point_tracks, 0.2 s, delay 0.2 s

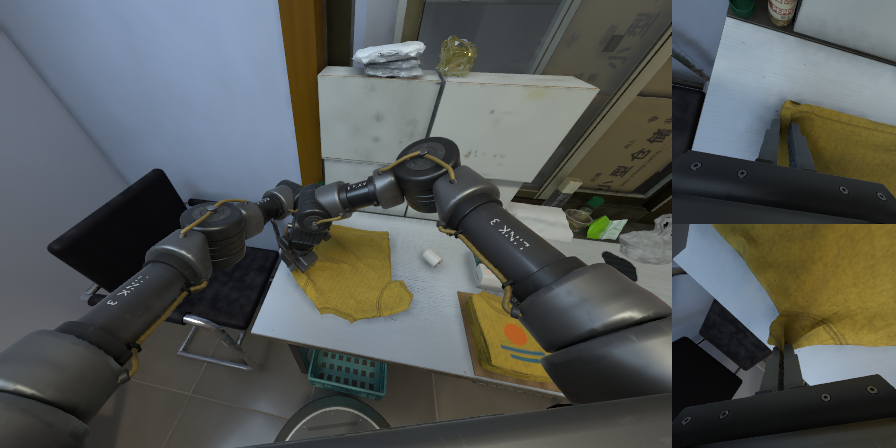R -138 131 701, -32 57 75, 69 69 -23, 3. L -60 18 868, 15 30 94, 98 11 -19, 13. Base. Camera 648, 0 -70 -71
0: (298.7, 246.0, 0.611)
1: (288.6, 262.3, 0.704)
2: (293.3, 267.8, 0.698)
10: (311.7, 217.9, 0.755)
11: (323.5, 228.2, 0.865)
12: (315.4, 227.3, 0.871)
base: (0.000, 0.000, 0.000)

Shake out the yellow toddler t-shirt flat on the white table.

0: (298.8, 246.0, 0.611)
1: (288.8, 262.5, 0.704)
2: (293.1, 267.5, 0.699)
10: (313.1, 218.2, 0.755)
11: (324.0, 228.5, 0.865)
12: (317.3, 227.7, 0.870)
